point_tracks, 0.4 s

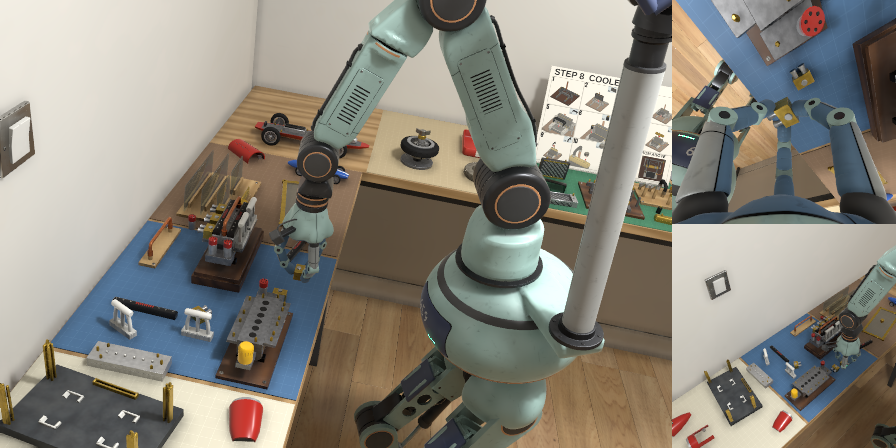R -67 89 1316, -15 84 53, -35 -54 76, 23, tips 0 -20 146, 16 9 146, -17 10 146. Base. Camera 851, 14 -84 -52
0: (308.4, 217.2, 1.253)
1: (304.2, 275.3, 1.300)
2: (297.3, 262.4, 1.333)
3: (0.000, -0.020, 0.146)
4: (0.016, 0.009, 0.146)
5: (-0.017, 0.010, 0.146)
base: (0.000, 0.000, 0.000)

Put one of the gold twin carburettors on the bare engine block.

0: (297.0, 231.5, 1.167)
1: (291.8, 290.9, 1.219)
2: (287.3, 281.8, 1.241)
3: (0.000, -0.005, 0.139)
4: (0.000, -0.001, 0.137)
5: (0.000, -0.002, 0.136)
